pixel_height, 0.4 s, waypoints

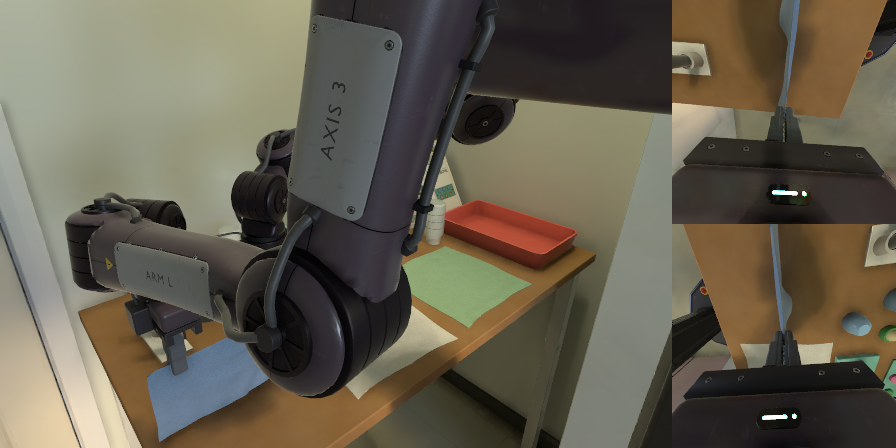R -108 428 581, 0 100 0, -65 0 76, 2. L -228 428 479, 0 100 0, 65 0 -76, 2. Base. Camera 556, -1 41 91, 100 1 0

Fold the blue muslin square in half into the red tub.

R273316129501500501498 L178360130501501500498
